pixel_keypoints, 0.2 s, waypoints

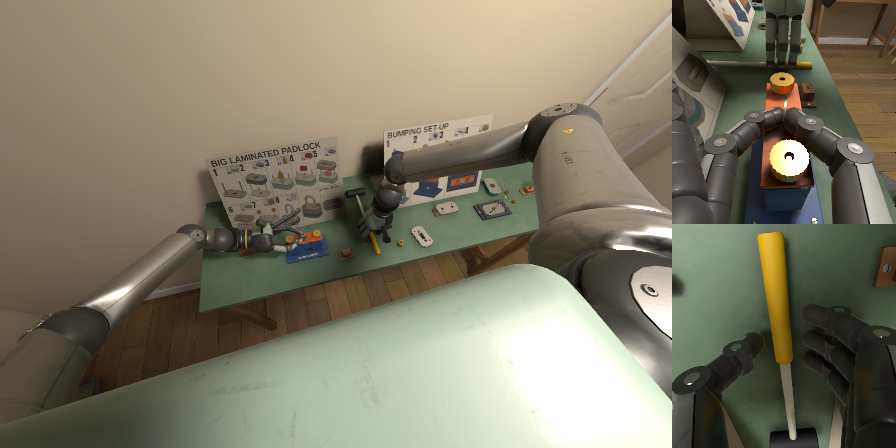R 133 34 818, -6 50 86, -97 18 -17, 32, tips 0 -26 145, 23 23 147, 0 24 147, -23 24 147. L -119 43 731, 96 -2 29, 17 86 -48, 0, tips 0 8 144, 23 -89 140, 0 -5 146, -23 -83 143. Base. Head -16 58. Camera 1599, 0 -52 -85

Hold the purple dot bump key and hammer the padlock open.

R543486499543510500526515498t500500500i500500500m500500500r500499500 L424520500463522500463514500t500481489i500499500m500531479r500496497 B500500500 E501500
